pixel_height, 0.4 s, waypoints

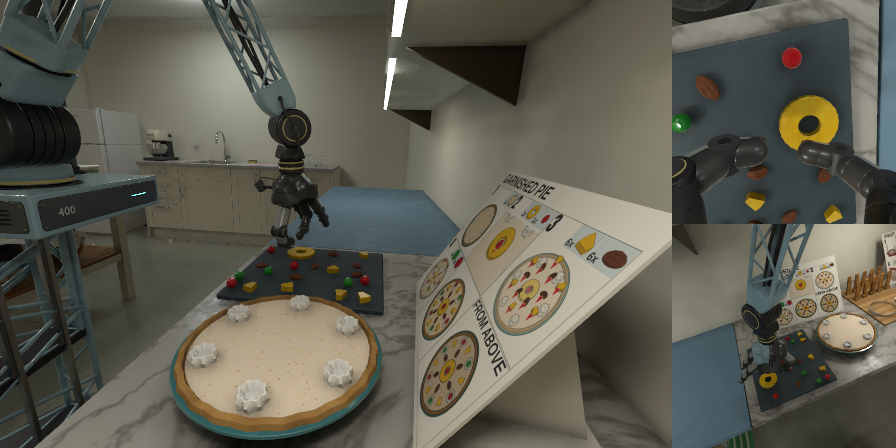R -97 243 742, 3 100 9, 38 -10 92, 26, tips 0 -27 158, 30 123 158, 0 23 160, -30 123 158. Camera 305, 1 25 97, 100 -3 0

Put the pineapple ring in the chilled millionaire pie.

R295240060500500499499t500500499i500501499m500500500r500501499
